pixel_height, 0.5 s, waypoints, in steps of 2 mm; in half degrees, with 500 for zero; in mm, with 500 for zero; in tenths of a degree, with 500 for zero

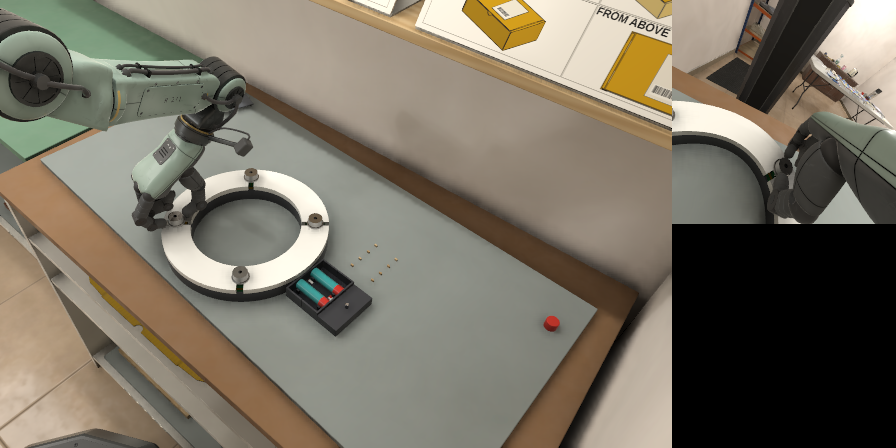R -256 701 671, 0 100 0, -81 0 -58, 16, tips 23 32 128, 23 81 131, 8 53 89, -14 48 80. Base. Camera 1510, 4 72 69, 100 -5 0

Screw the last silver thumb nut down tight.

R175220404500503499492t500505500i500494499m500499499r500500500 B500500500
